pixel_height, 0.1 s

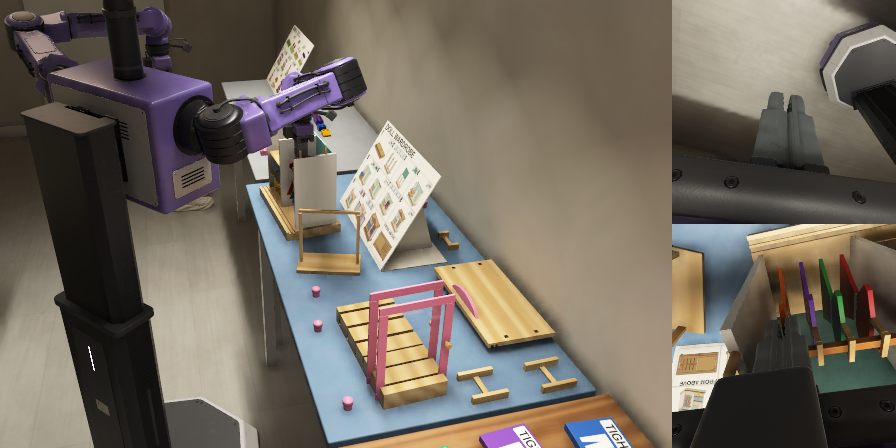R -92 737 1682, 1 100 0, -34 0 94, 4. L -508 614 1884, 0 100 0, 42 0 -91, 4. Base. Camera 962, 0 49 87, 100 -1 0

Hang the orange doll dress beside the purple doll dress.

R300162220500500500496 L163094348500500500503
